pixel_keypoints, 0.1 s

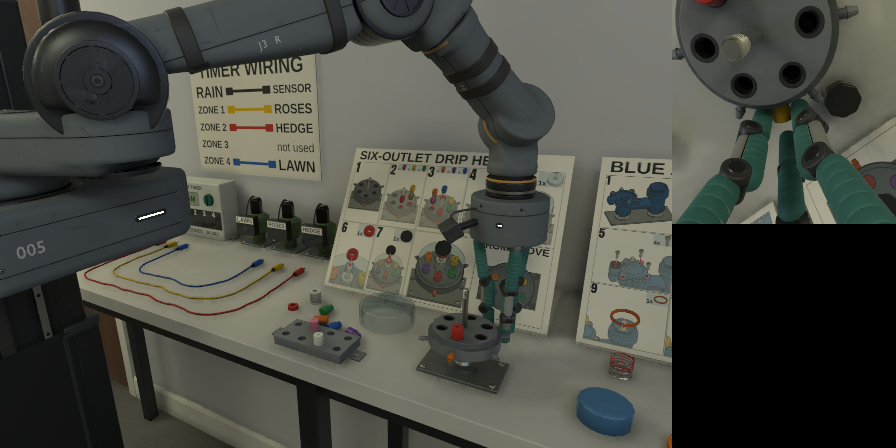R 241 151 667, 4 96 27, -84 -12 52, 19. Base. Camera 388, -4 -96 -28

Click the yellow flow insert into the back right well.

R668524494675644496651636493
